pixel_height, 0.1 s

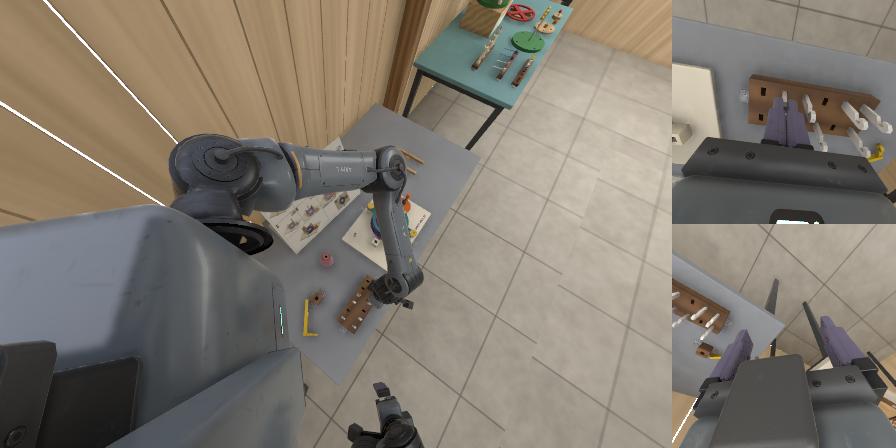R 126 734 -234, 0 100 0, 17 0 -98, 94. L 149 875 66, 0 100 -1, -61 0 -80, 5. Base. Head 80 68. Camera 954, 0 93 37, 100 0 0

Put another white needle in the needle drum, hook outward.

R383408220 L376293099500498500495 B500500500 E500500
